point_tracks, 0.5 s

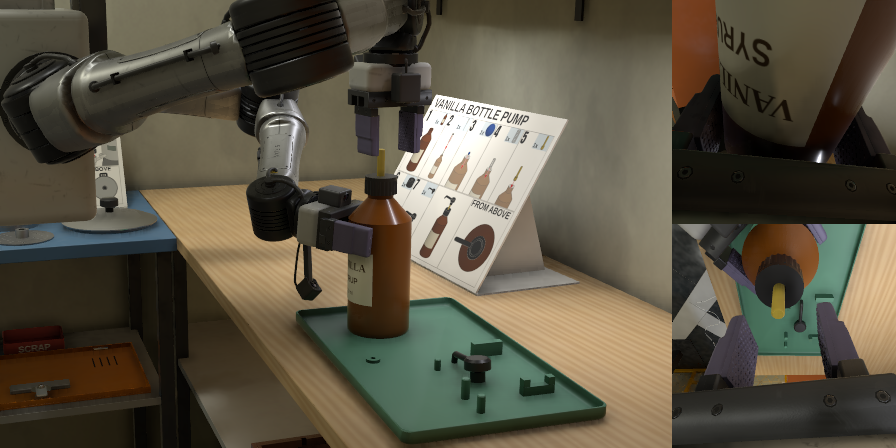R 68 -104 1278, -1 98 22, 87 -10 47, 51. L 59 14 1319, 84 21 -50, 53 -18 83, 84. Base. Camera 443, 1 -97 -22
0: (389.8, 48.4, 1.252)
1: (364.2, 144.4, 1.261)
2: (410.9, 141.1, 1.295)
10: (304.4, 214.7, 1.378)
11: (397.7, 226.1, 1.362)
12: (359.2, 240.9, 1.276)
base: (0.000, 0.000, 0.000)

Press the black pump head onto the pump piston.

0: (435.2, 65.0, 1.172)
1: (408.5, 167.6, 1.178)
2: (459.7, 164.2, 1.207)
10: (304.3, 214.8, 1.378)
11: (396.0, 226.6, 1.358)
12: (360.8, 240.2, 1.280)
